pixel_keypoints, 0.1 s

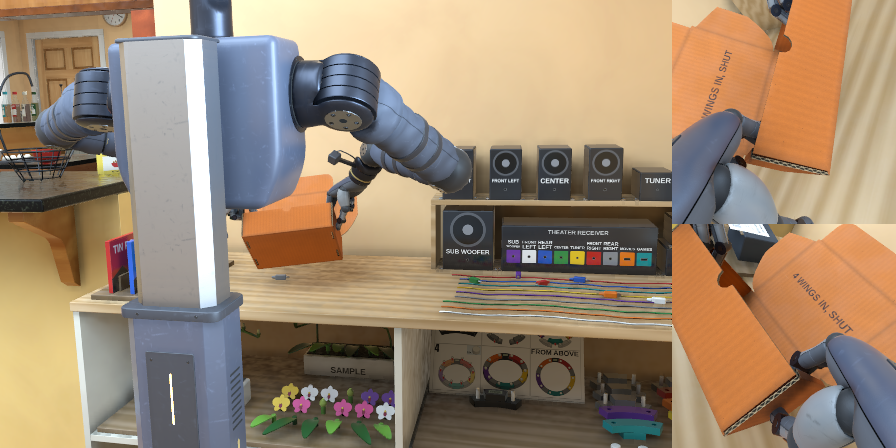R -1 4 1781, -13 99 10, -54 -15 83, 12, tips 14 39 121, 23 59 124, 9 73 127, -10 43 55, -22 42 50. L -243 21 1784, 5 99 13, -83 11 -55, 60, tips 15 -8 124, 20 -78 125, 5 -88 125, -10 -41 66, -22 -39 60. Base. Camera 479, -3 -98 -17

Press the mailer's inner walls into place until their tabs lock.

R510435496506507503502505498t508511496i500501500m496466482r500500500l501500501 L394448499384520504407516500t500487500i503500500m501504499r500500500l500500500 B500500500
